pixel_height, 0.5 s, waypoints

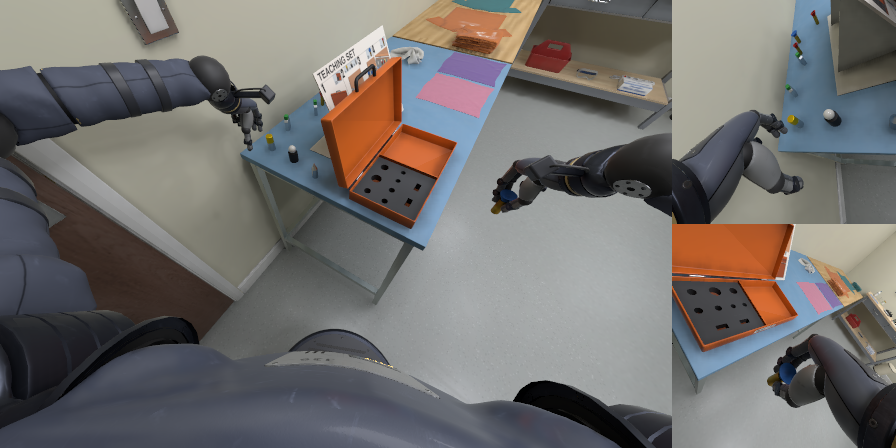R 360 377 300, 0 100 0, 7 0 100, 10, tips 15 31 124, 25 57 126, 6 55 125, -10 43 56, -22 42 51. L -238 406 561, -9 100 -1, -4 -1 -100, 73, tips 15 -3 125, 24 -89 125, 6 -92 125, -10 -40 66, -22 -39 60. Base. Head 9 57. Camera 550, 0 84 54, 100 0 0

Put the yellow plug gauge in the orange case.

R503200173500500500490t503510497i498493497m500497499r500500500l500500500 L262124113501501500482t500492500i500510500m501510500r501500500l500501500 B500500500
